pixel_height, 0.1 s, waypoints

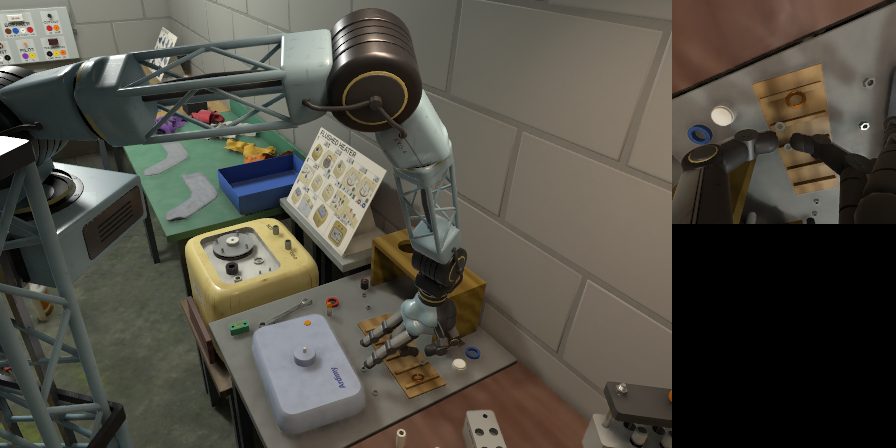R 198 836 808, -2 100 7, -100 -2 -9, 13, tips 0 -19 158, 30 124 157, 0 17 160, -30 125 157. Camera 878, 0 52 85, 100 0 0

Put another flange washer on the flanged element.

R423354038500500499501t500500500i500499501m500500500r500500500
